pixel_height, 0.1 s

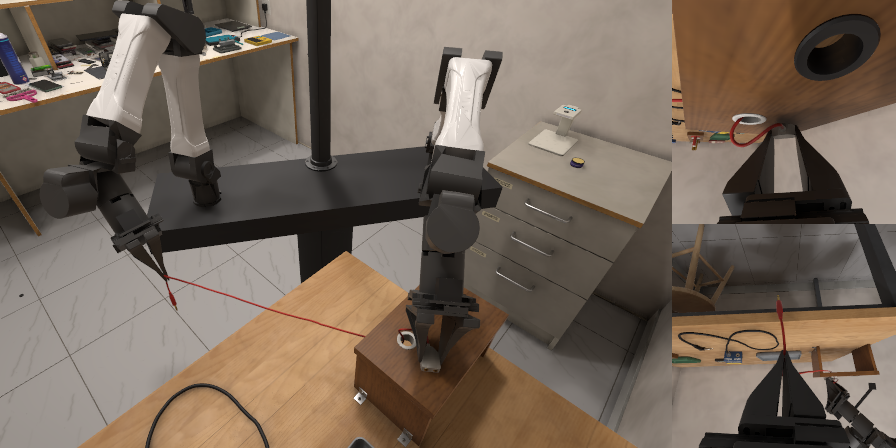R -307 517 460, 53 68 -50, 75 -11 65, 1. L 141 489 289, -7 70 -72, 100 1 -9, 25. Camera 622, 1 65 76, 100 -1 0

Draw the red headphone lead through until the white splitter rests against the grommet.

R164274104500500500499 L429353133500500500498
